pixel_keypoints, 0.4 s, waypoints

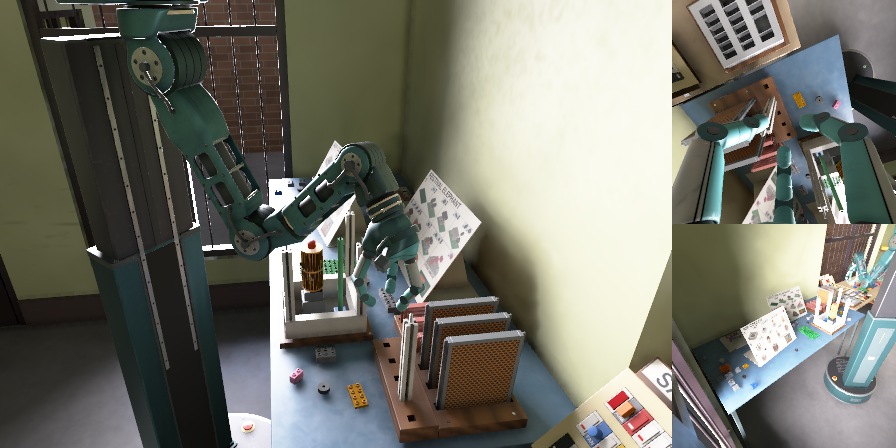R 92 128 817, 0 90 44, -71 -31 63, 43, tips 0 -30 152, 26 15 152, -26 15 152. Base. Camera 1565, -1 -90 -44

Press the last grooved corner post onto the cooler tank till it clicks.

R554517500564616502538596498t500500500i500500499m501500499 B536502571
